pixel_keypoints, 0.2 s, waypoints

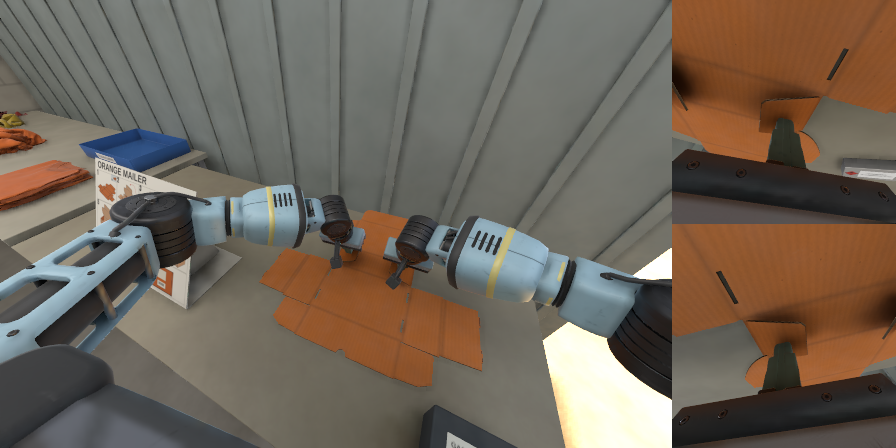R 186 116 631, 11 42 90, -93 -28 25, 0. L 39 75 676, 22 45 87, -92 -20 34, 0. Base. Camera 533, 0 -76 -64

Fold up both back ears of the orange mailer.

R586522427578548440571545440 L497487454504515460510518459 B500500500
